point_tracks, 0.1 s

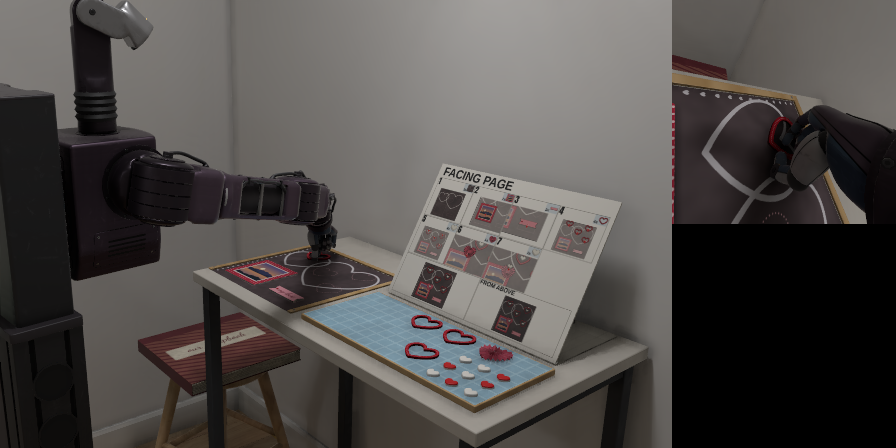R -46 87 1753, -1 96 27, 15 -26 95, 5, tips 14 26 90, 15 51 91, 5 38 54, -9 35 48, -18 34 44. Base. Camera 564, 1 -96 -27
0: (316.0, 210.9, 1.721)
1: (314.9, 260.5, 1.741)
2: (316.8, 257.3, 1.766)
3: (0.014, 0.026, 0.090)
4: (0.015, 0.051, 0.091)
5: (0.005, 0.038, 0.054)
6: (-0.009, 0.035, 0.048)
7: (-0.018, 0.034, 0.044)
base: (0.000, 0.000, 0.000)

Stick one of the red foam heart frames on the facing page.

0: (316.2, 208.4, 1.719)
1: (315.0, 258.1, 1.739)
2: (316.9, 254.8, 1.764)
4: (0.015, 0.053, 0.091)
5: (0.005, 0.037, 0.059)
6: (-0.009, 0.034, 0.052)
7: (-0.018, 0.034, 0.045)
